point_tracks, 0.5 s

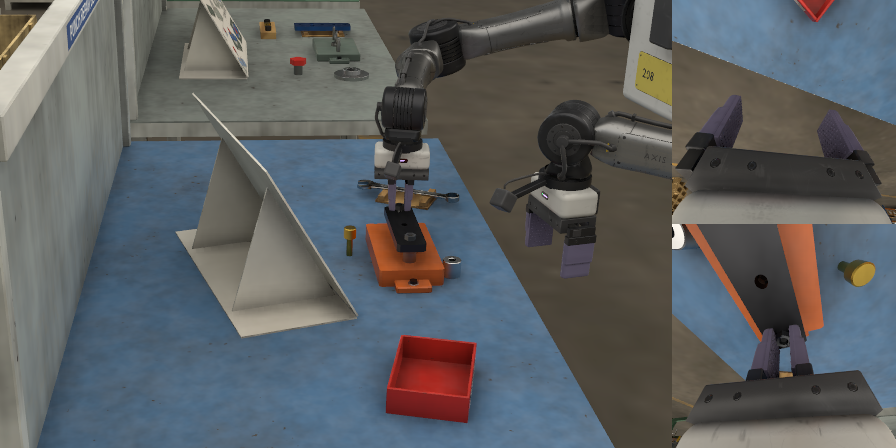R 114 -41 1879, -2 92 40, -100 -3 3, 16. L 303 39 1443, -2 92 39, -29 -38 88, 94. Base. Camera 787, 2 -92 -39
0: (401.9, 136.4, 1.831)
1: (408.9, 200.3, 1.878)
2: (388.7, 199.6, 1.879)
10: (564.8, 169.3, 1.395)
11: (536.5, 234.9, 1.493)
12: (575.9, 268.6, 1.393)
base: (0.000, 0.000, 0.000)

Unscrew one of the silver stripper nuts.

0: (402.2, 136.9, 1.828)
1: (401.1, 198.8, 1.884)
2: (397.0, 202.6, 1.867)
10: (565.0, 169.2, 1.394)
11: (536.6, 234.9, 1.491)
12: (576.1, 268.6, 1.391)
